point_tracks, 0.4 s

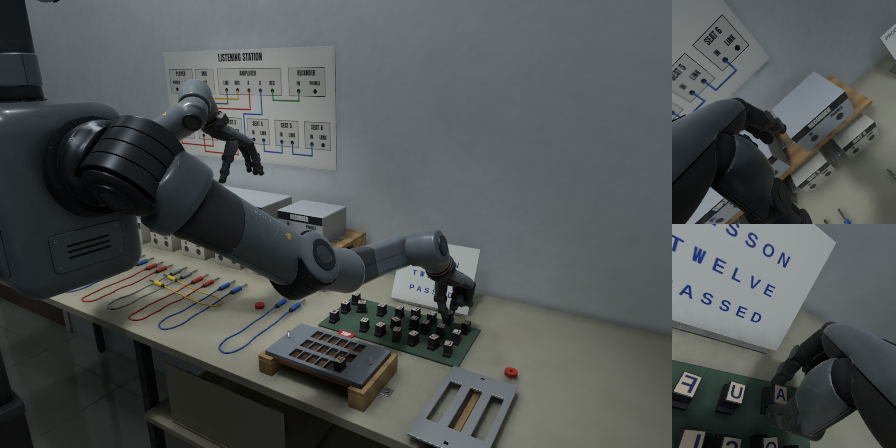R 271 209 1141, 1 95 31, 82 -19 54, 6, tips 16 30 123, 25 61 125, 6 44 71, -13 40 63. L -244 -128 1240, 1 95 31, -61 25 -75, 96, tips 17 13 122, 29 -106 123, 6 -107 125, -18 -107 121. Base. Camera 607, -1 -95 -31
0: (452.5, 264.5, 1.103)
1: (445.6, 312.8, 1.134)
2: (453.1, 309.6, 1.148)
3: (0.016, 0.030, 0.123)
4: (0.025, 0.061, 0.125)
5: (0.006, 0.044, 0.071)
6: (-0.013, 0.040, 0.063)
10: (236.3, 125.9, 1.203)
11: (222.2, 177.3, 1.197)
12: (256.5, 169.3, 1.284)
13: (0.017, 0.013, 0.122)
14: (0.029, -0.106, 0.123)
15: (0.006, -0.107, 0.125)
16: (-0.018, -0.107, 0.121)
base: (0.000, 0.000, 0.000)

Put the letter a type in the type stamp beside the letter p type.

0: (440.6, 253.0, 1.069)
1: (436.3, 302.9, 1.101)
2: (442.0, 300.1, 1.113)
3: (0.017, 0.037, 0.122)
4: (0.024, 0.053, 0.123)
5: (0.006, 0.044, 0.068)
6: (-0.013, 0.040, 0.060)
10: (236.2, 125.8, 1.202)
11: (222.0, 177.2, 1.196)
12: (256.4, 169.2, 1.283)
